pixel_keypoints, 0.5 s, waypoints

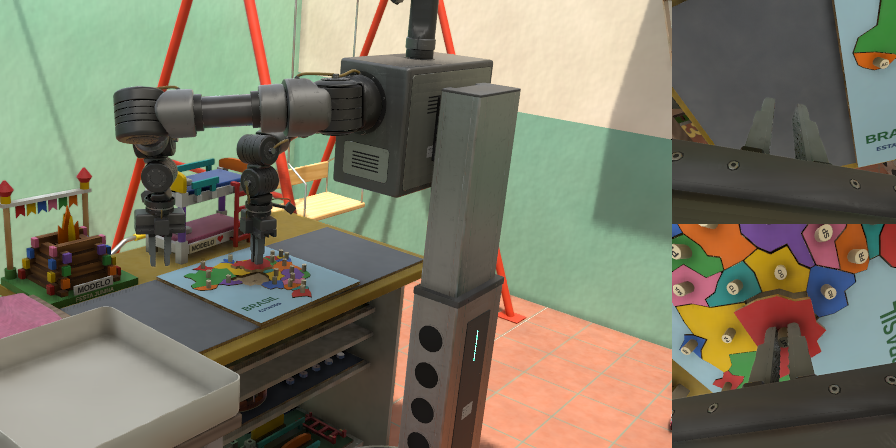R -204 89 2008, -6 95 31, 56 29 -78, 10. L -412 85 1816, -7 95 31, 95 -4 32, 21. Base. Camera 798, 7 -95 -31

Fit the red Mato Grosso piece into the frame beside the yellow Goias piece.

R421499503418562501422566505 L323480499332552499315553499 B500500500
